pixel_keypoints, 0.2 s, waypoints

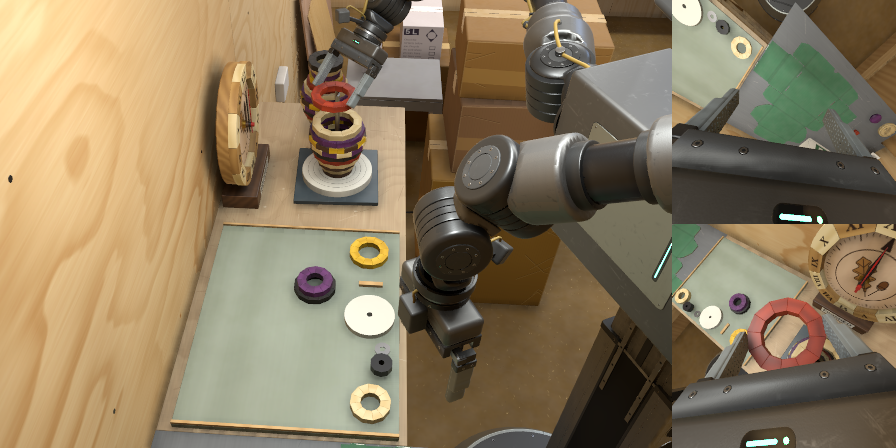R -1 -279 1413, -52 84 15, -68 -52 53, 95. L 117 158 831, 0 71 70, 37 65 -66, 110. Base. Camera 1091, 0 -71 -70

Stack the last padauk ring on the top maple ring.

R531205517515292521486264515 L605596499 B500500500
